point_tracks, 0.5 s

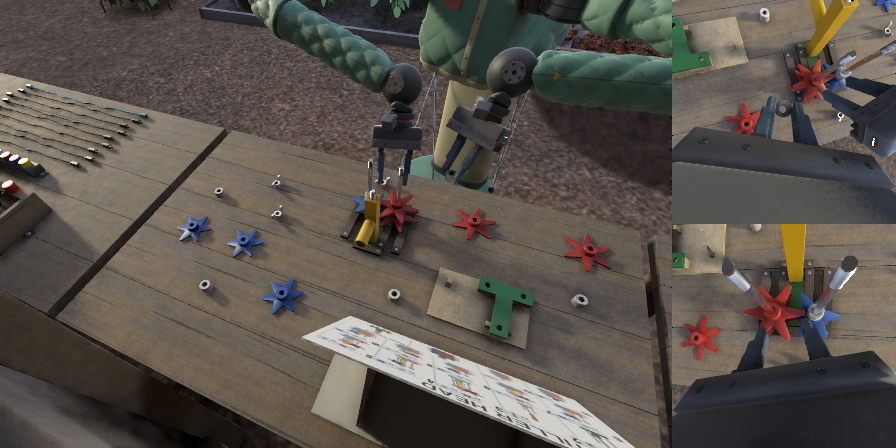R 135 -107 833, -5 95 32, -98 -10 15, 47. L 251 -115 751, -38 80 46, -64 -59 50, 23. Camera 698, -6 -61 -79
0: (396.8, 126.0, 0.795)
1: (405.8, 179.3, 0.828)
2: (377.6, 177.1, 0.838)
10: (484.0, 116.8, 0.696)
11: (444.0, 164.6, 0.761)
12: (460.0, 174.7, 0.740)

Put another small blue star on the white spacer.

0: (351.3, 123.0, 0.819)
1: (357.6, 175.7, 0.852)
2: (331.7, 171.0, 0.867)
10: (441.3, 97.1, 0.668)
11: (409.6, 152.6, 0.725)
12: (417.6, 157.0, 0.715)
